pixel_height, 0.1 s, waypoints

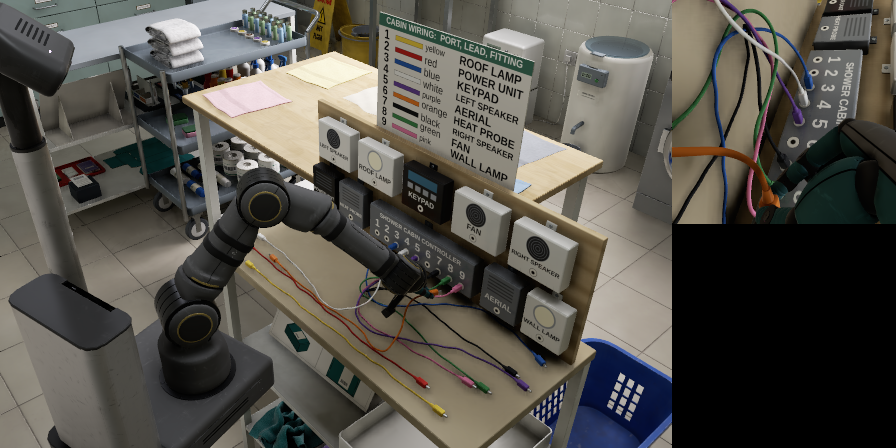R 196 952 1139, 62 77 16, -26 1 97, 1, tips 12 30 104, 14 49 105, 6 38 53. Base. Camera 1054, 0 56 83, 100 1 0

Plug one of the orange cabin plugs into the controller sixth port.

R413276078501470500499t501504499i500496499m500500500 B500499500
